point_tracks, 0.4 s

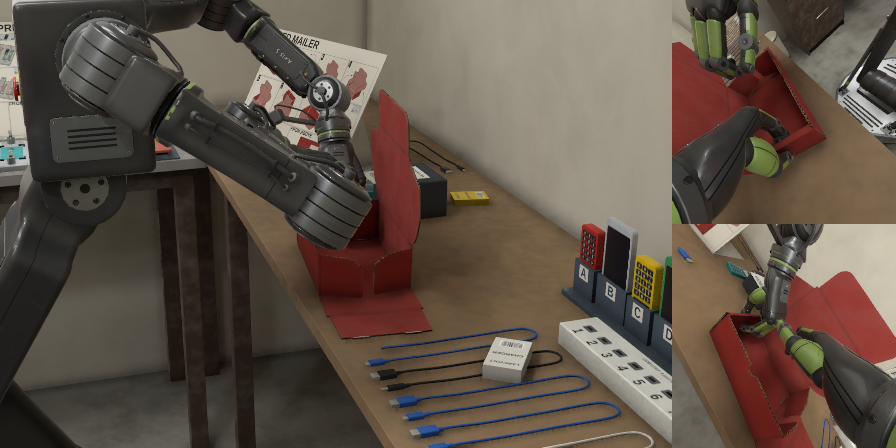R -25 -22 1653, 31 88 36, 67 -47 57, 0, tips 64 96 79, 23 81 105, 5 84 111, -13 79 106, -32 68 91. L -8 -7 1809, -2 89 46, -22 -45 87, 3, tips 16 -37 123, 23 -54 123, 9 -55 121, -10 -44 56, -22 -42 51. Base. Camera 1471, -1 -94 -35
0: (295.4, 143.0, 1.610)
1: (315.2, 212.5, 1.648)
2: (323.5, 206.8, 1.659)
3: (0.064, 0.096, 0.079)
4: (0.023, 0.081, 0.105)
5: (0.005, 0.084, 0.111)
6: (-0.013, 0.079, 0.106)
7: (-0.032, 0.068, 0.091)
10: (331.8, 157.3, 1.754)
11: (329.0, 216.1, 1.819)
12: (331.8, 221.9, 1.799)
13: (0.016, -0.037, 0.123)
14: (0.023, -0.054, 0.123)
15: (0.009, -0.055, 0.121)
16: (-0.010, -0.044, 0.056)
17: (-0.022, -0.042, 0.051)
base: (0.000, 0.000, 0.000)

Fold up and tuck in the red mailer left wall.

0: (277.8, 136.2, 1.638)
1: (303.2, 201.9, 1.681)
2: (312.8, 195.7, 1.687)
4: (0.024, 0.081, 0.104)
5: (0.004, 0.084, 0.111)
7: (-0.032, 0.069, 0.091)
10: (331.0, 160.8, 1.756)
11: (328.1, 219.5, 1.821)
12: (330.4, 224.7, 1.803)
13: (0.021, -0.072, 0.103)
14: (0.021, -0.042, 0.117)
15: (0.005, -0.043, 0.115)
17: (-0.021, -0.041, 0.051)
